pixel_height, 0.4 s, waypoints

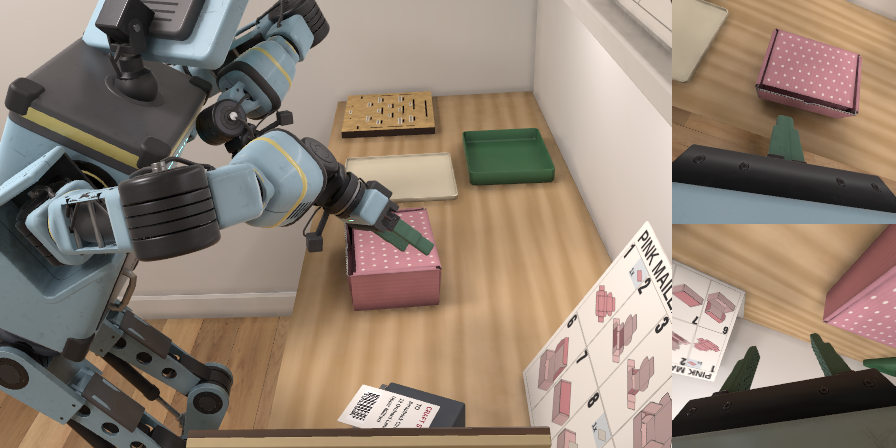R 69 591 992, 72 69 2, -39 39 83, 72. L -112 614 1224, 61 79 4, 6 1 -100, 0. Base. Camera 764, -4 48 88, 100 8 0

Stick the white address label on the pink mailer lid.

R389272182472472492486 L338168186500505526520 B500500500
